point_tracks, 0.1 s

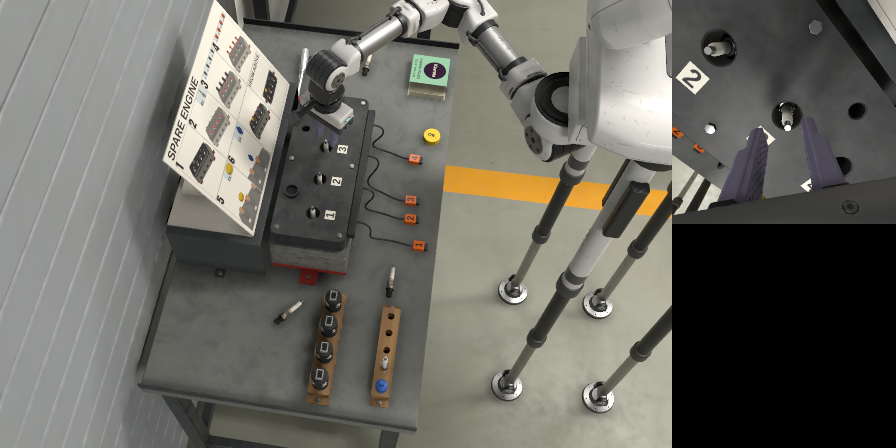R -21 -197 1793, -1 49 87, -78 -55 30, 30. Base. Camera 1681, 0 -48 -87
0: (325.5, 101.7, 1.688)
1: (334.3, 140.6, 1.785)
2: (317.1, 129.1, 1.800)
base: (0.000, 0.000, 0.000)

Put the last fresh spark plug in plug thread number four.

0: (330.2, 112.7, 1.655)
1: (338.9, 151.8, 1.752)
2: (321.3, 140.0, 1.767)
